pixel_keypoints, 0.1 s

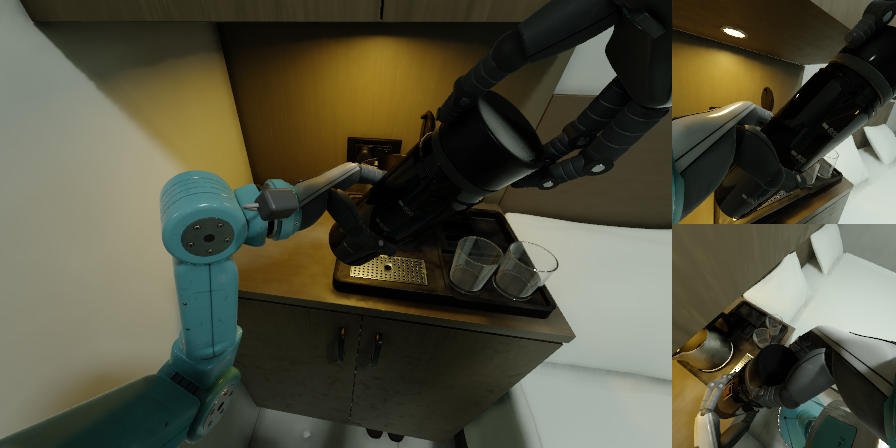R 126 -64 204, -39 36 85, 90 33 27, 65, tips 31 7 124, 18 90 125, 2 86 125. L 76 -6 331, 84 47 27, -27 80 -53, 70, tips 12 -5 124, 20 -90 126, 3 -91 125. Camera 430, 0 -77 -63

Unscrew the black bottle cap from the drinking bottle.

R893115485625376467681381516t480543490i503471497m503488498 L483404527546525503563463486t505457492i500522500m501514499
